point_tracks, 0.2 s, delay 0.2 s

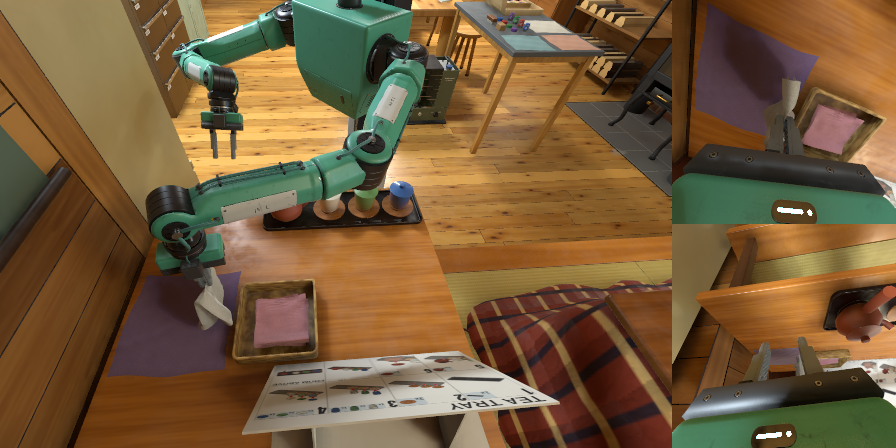R -338 -209 921, -4 97 26, 99 1 14, 41. L -278 119 646, -8 65 75, 96 -17 24, 3. Base. Camera 725, 2 -65 -76
0: (221.3, 112.0, 0.890)
1: (212.9, 153.6, 0.916)
2: (233.8, 154.3, 0.925)
10: (187.7, 245.4, 0.555)
11: (209.9, 277.9, 0.648)
12: (198.2, 280.2, 0.643)
base: (0.000, 0.000, 0.000)

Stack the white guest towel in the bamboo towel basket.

0: (221.3, 112.1, 0.890)
1: (212.9, 153.6, 0.916)
2: (233.9, 154.4, 0.925)
10: (190.3, 261.8, 0.532)
11: (212.1, 294.0, 0.624)
12: (199.5, 294.5, 0.621)
